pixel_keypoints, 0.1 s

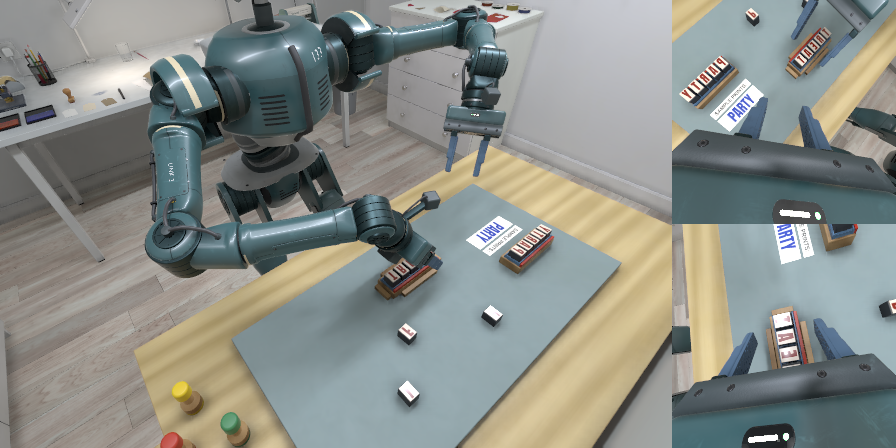R 169 54 705, 53 29 80, 61 52 -60, 80. L 267 -117 735, -17 97 18, -93 -22 30, 45. Base. Camera 1406, -6 -73 -69

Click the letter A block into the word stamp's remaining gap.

R551496436559502447597545443 L638329500 B500500500
